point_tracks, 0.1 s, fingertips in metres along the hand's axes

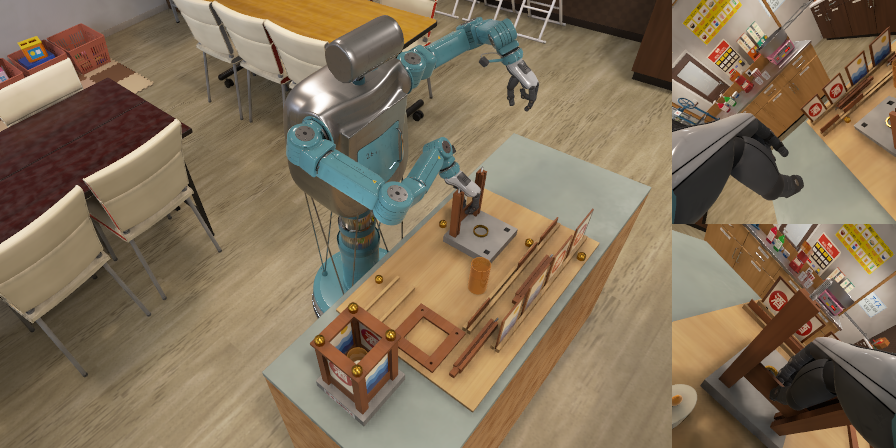R 419 -52 1625, 12 71 70, 75 39 -53, 0, tips 16 39 125, 21 54 125, 5 53 126. L 571 -370 1578, 8 68 72, -73 -45 51, 20, tips 15 -22 124, 15 -71 125, 6 -43 74. Base. Camera 2101, -10 -68 -73
0: (468.3, 177.8, 1.542)
1: (463.2, 205.5, 1.630)
2: (468.7, 207.9, 1.620)
3 thumb: (0.016, 0.039, 0.125)
4 index: (0.021, 0.054, 0.125)
5 middle: (0.005, 0.053, 0.126)
10: (526.0, 68.8, 1.491)
11: (512.9, 101.6, 1.588)
12: (524.7, 105.9, 1.567)
13 thumb: (0.015, -0.022, 0.124)
14 index: (0.015, -0.071, 0.125)
15 middle: (0.006, -0.043, 0.074)
base: (0.000, 0.000, 0.000)

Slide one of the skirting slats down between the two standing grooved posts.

0: (467.5, 184.2, 1.560)
1: (462.6, 211.3, 1.649)
2: (468.1, 213.6, 1.638)
3 thumb: (0.017, 0.052, 0.120)
4 index: (0.020, 0.047, 0.123)
5 middle: (0.005, 0.047, 0.123)
10: (526.0, 68.9, 1.491)
11: (512.9, 101.6, 1.588)
12: (524.7, 105.9, 1.568)
